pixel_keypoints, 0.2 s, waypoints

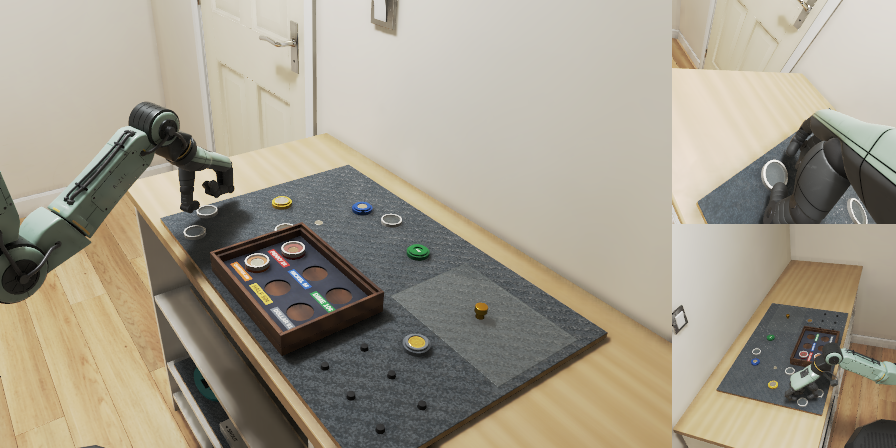R -281 -44 1284, -1 85 52, 54 -43 72, 28, tips 22 24 129, 22 89 130, 8 52 89, -14 49 80. Base. Camera 674, 1 -85 -52

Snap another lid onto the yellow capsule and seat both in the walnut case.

R366404507366484508379472505t500500500i500500500m500500500r500500499 B500500500
